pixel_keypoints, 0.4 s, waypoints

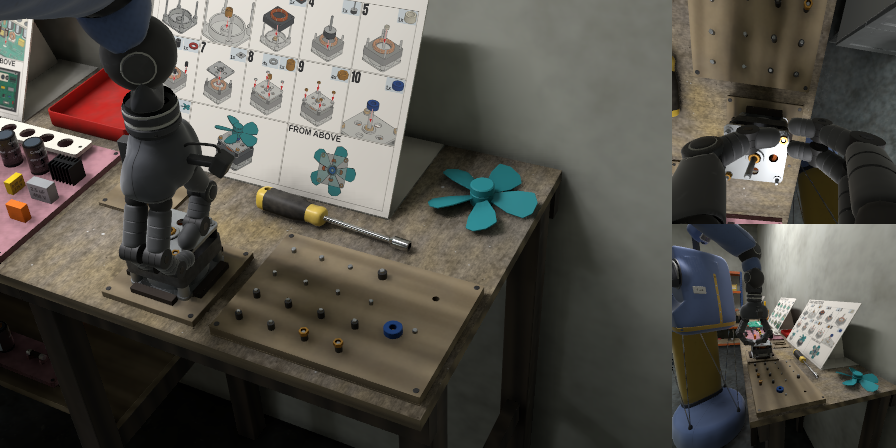R -180 36 1115, 7 79 61, -39 58 -71, 7, tips 0 -16 159, 15 14 160, -15 15 160. Camera 766, -7 -78 -62

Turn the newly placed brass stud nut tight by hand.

R329416501350534499345550503t500503499i500496499m500496500
